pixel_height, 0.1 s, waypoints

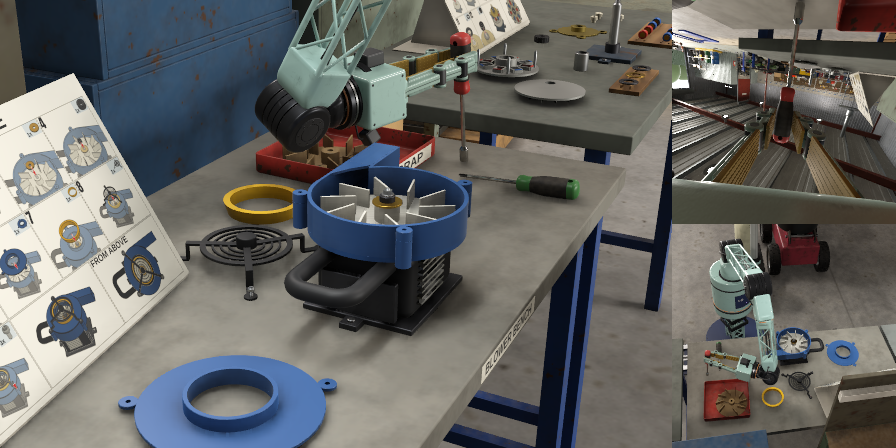R 200 416 1622, 77 -8 63, -63 0 78, 32. Base. Camera 603, 0 40 92, 100 0 0

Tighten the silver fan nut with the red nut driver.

R455061187500500500468 B500500500
